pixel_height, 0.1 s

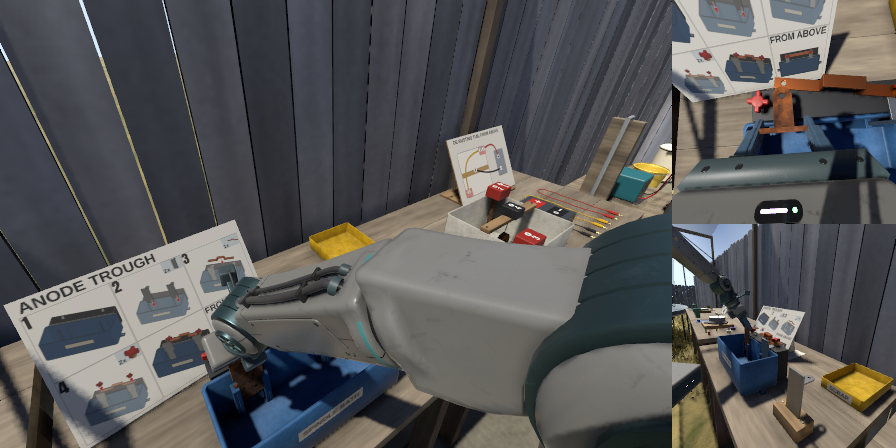R -166 479 349, -30 86 42, 81 0 58, 56. Base. Camera 657, 0 53 85, 100 0 0

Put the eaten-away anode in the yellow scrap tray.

R235327234501500500490 B500500500
